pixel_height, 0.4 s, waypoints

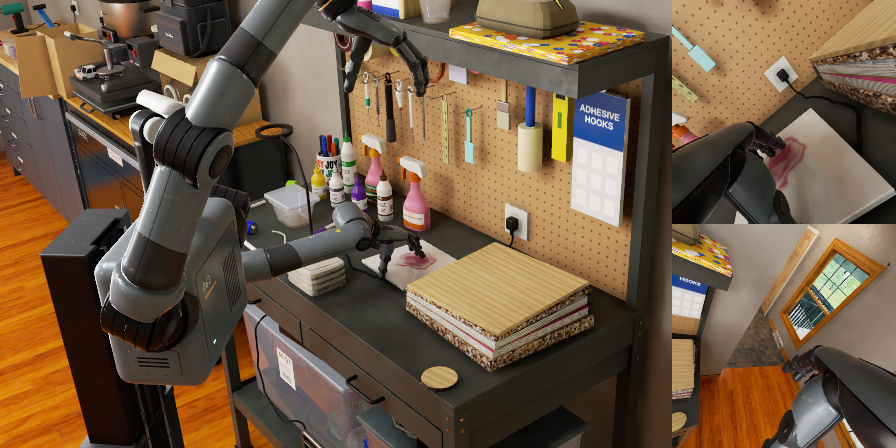R 45 411 1350, 0 100 0, 98 0 -19, 96, tips 17 -13 122, 29 106 124, 6 107 125, -18 107 121. L 82 1087 1977, 16 98 12, -82 20 -54, 96, tips 16 20 119, 29 -106 123, 6 -107 125, -18 -107 121. Camera 1115, -4 44 90, 100 8 0

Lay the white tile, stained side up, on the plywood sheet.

R386083703500500500500 L427253024500500499499t501485506m500500500
